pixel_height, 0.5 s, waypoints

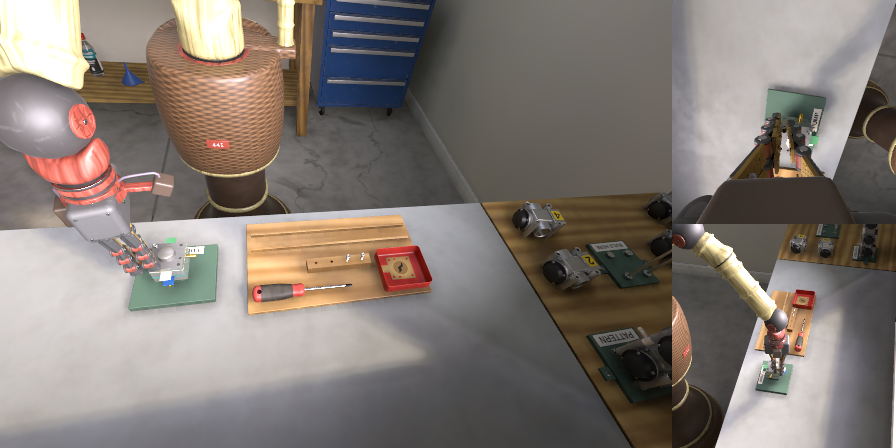R -268 494 285, 1 100 1, -37 0 93, 9. Camera 601, 10 77 63, 99 -13 0

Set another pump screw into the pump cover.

R142260103500500500509
